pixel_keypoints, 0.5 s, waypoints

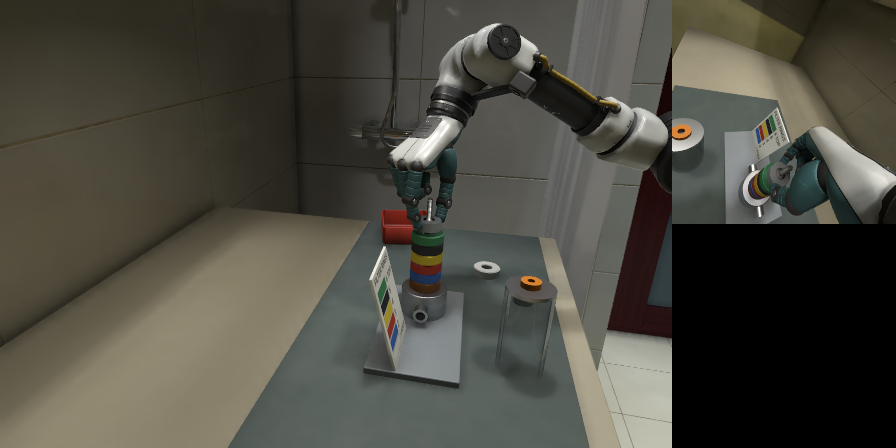R 129 -10 686, 8 96 28, -81 23 -54, 16, tips 15 25 124, 15 68 125, 6 44 64, -10 41 57, -21 41 52. Base. Camera 410, -1 -93 -37

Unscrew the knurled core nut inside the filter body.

R585357490592481499590488499t500509498i501489497m500502499r500501499l500501499 B500500500
